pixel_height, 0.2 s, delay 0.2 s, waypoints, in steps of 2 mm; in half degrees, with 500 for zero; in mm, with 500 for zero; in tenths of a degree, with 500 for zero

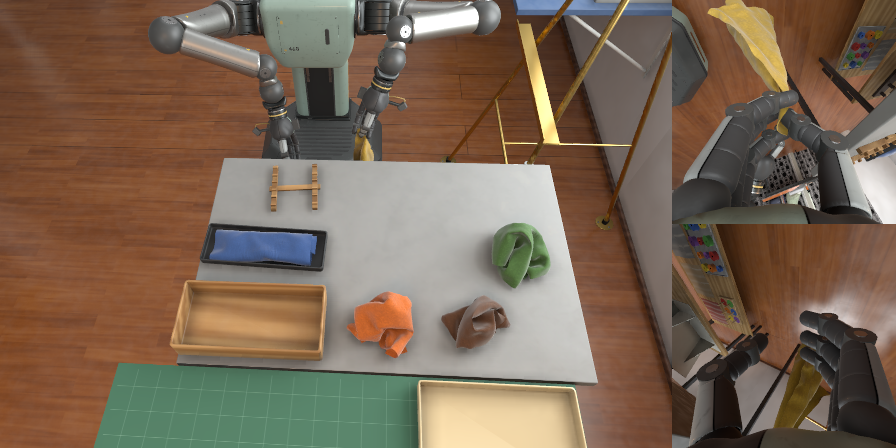R -195 1253 1057, 18 85 -50, 4 50 86, 35, tips 0 -27 145, 23 25 147, 0 25 147, -23 25 147. L 40 1120 1053, -35 88 -31, -5 -35 -94, 0, tips 0 4 144, 23 5 143, 0 -11 150, -23 3 143. Base. Camera 1870, -3 84 54, 100 4 0

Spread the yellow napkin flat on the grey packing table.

R288153326500500501500t500500500i500499500m500500500r500499500 L361123392500499499500t500487493i500500500m500517493r500500500 B500500500
